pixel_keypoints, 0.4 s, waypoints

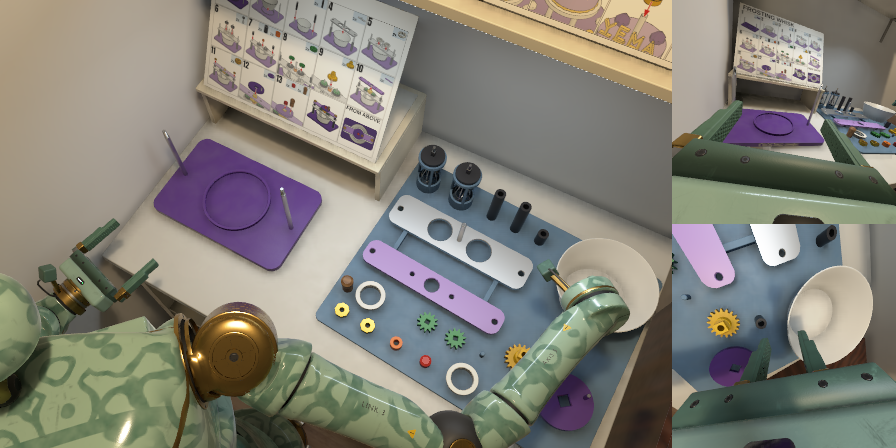R 419 159 1090, 23 19 96, 59 -80 2, 39. L -384 40 1164, 70 -67 25, 72 62 -33, 110. Base. Camera 2025, -4 -44 -90

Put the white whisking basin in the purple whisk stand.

R756633504735658503757620501 L245597500 B500500500
